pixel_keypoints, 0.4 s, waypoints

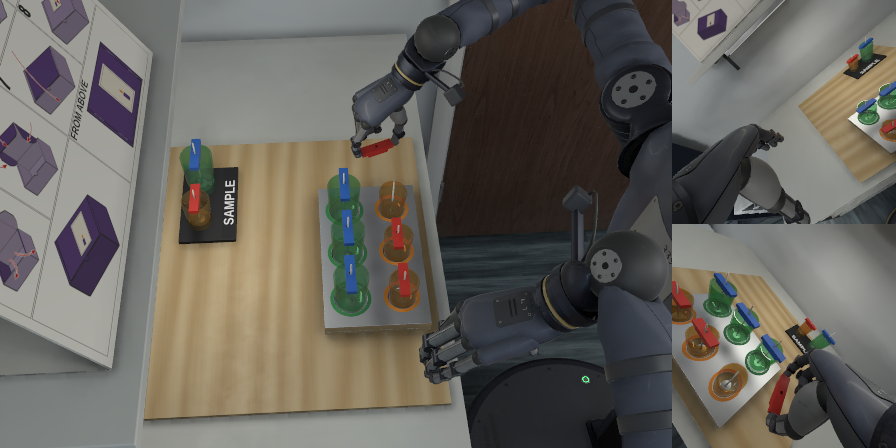R 72 -139 1340, 0 57 82, -92 33 -23, 36, tips 15 12 124, 15 83 125, 7 44 65, -10 41 58, -22 41 53. L 167 144 874, 1 58 81, 100 -1 0, 96, tips 15 12 123, 21 -106 124, 4 -106 125, -13 -107 122, -28 -104 102. Camera 1140, 0 -58 -81

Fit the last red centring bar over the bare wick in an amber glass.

R547301475553366478535384476t501508499i501492500m500500497r500501498l500501498 L660607500
